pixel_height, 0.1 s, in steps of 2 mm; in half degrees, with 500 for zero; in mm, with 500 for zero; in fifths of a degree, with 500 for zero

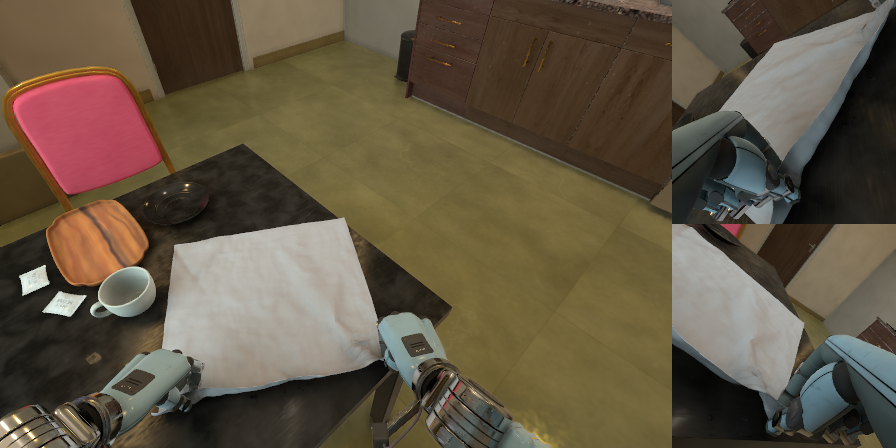R 90 594 260, 0 100 0, -22 0 98, 0, tips 18 75 126, 19 89 126, 7 69 67, -10 64 58, -22 62 51. L -240 594 183, -5 99 -16, -29 -17 -94, 0, tips 19 -83 125, 18 -95 129, 6 -65 71, -10 -65 58, -22 -63 51. Head 3 46. Camera 1379, 0 72 69, 100 0 0

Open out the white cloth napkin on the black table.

R387354391500500500501t499498502i499515502m500500506r500499509l502497505 L186400391500500500500t498510502i500491499m501498505r500500505l501500504 E500500
